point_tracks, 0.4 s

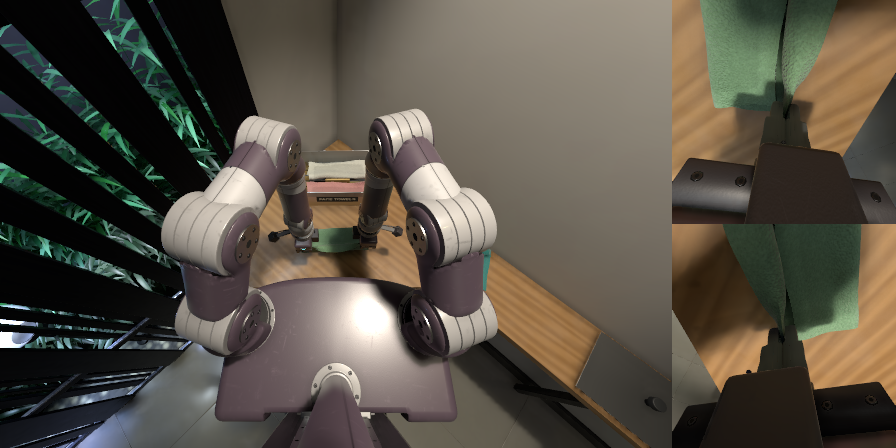R 98 69 866, -1 45 89, -4 -89 45, 5. L -99 80 860, 0 45 89, 4 89 -45, 5. Base. Head 0 63. Camera 1663, 0 -45 -89
0: (367.3, 228.0, 0.759)
1: (363.4, 246.1, 0.861)
2: (362.8, 239.5, 0.872)
10: (302.0, 231.5, 0.753)
11: (306.1, 249.5, 0.855)
12: (306.2, 242.8, 0.866)
base: (0.000, 0.000, 0.000)
head: (0.003, 1.098)

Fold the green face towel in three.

0: (365.9, 217.2, 0.778)
1: (362.3, 235.8, 0.881)
2: (361.7, 230.3, 0.890)
10: (302.0, 221.0, 0.773)
11: (306.1, 239.1, 0.876)
12: (306.1, 233.9, 0.885)
